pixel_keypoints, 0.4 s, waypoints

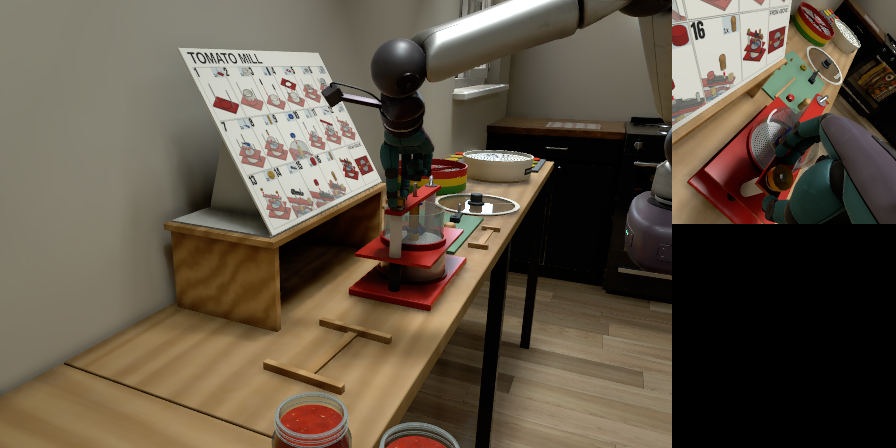R 99 -44 892, -1 96 29, 27 -27 92, 42, tips 15 18 124, 24 75 125, 6 75 125, -10 39 63, -21 39 58. Base. Camera 395, 0 -96 -29

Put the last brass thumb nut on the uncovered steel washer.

R562341503555457499562444504t500500500i500500500m499500500r500501503l500500502 B500500500
